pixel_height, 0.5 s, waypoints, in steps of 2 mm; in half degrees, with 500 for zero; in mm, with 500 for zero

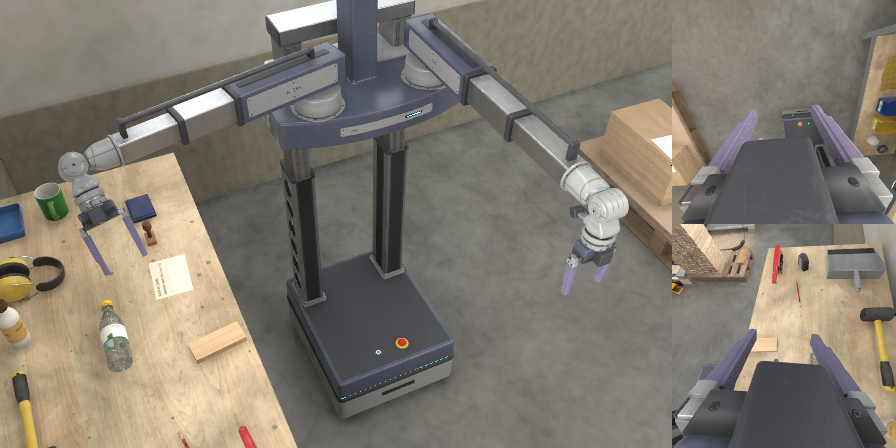R -518 1121 1049, 44 71 -55, -88 19 -45, 80. L 522 1189 1013, 0 100 0, -92 0 -40, 80. Camera 2354, -2 70 72, 100 3 0

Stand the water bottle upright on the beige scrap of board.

R063213654450512500500 L581282582
